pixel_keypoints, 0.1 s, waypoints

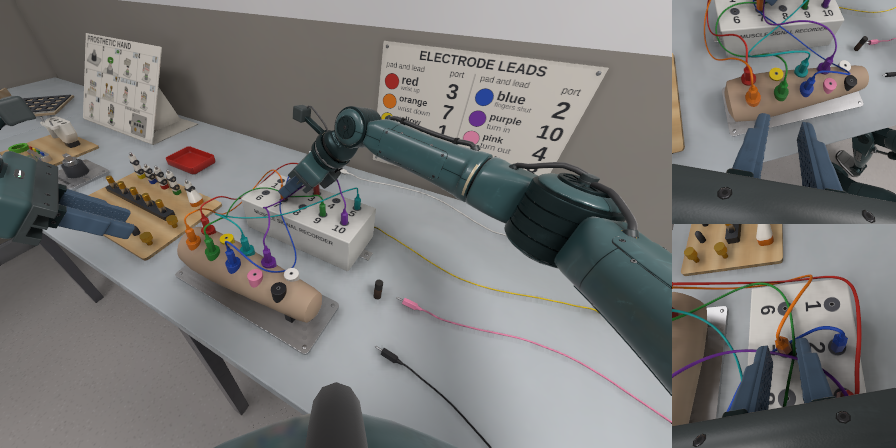R -97 -77 625, -64 37 67, 37 -62 69, 24. L -293 -3 408, 56 29 77, 57 54 -62, 28. Base. Head 0 42. Camera 484, 0 -74 -67

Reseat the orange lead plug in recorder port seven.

R484407517445458519454443511 L158443502286510501282482501 B500500500 E498501
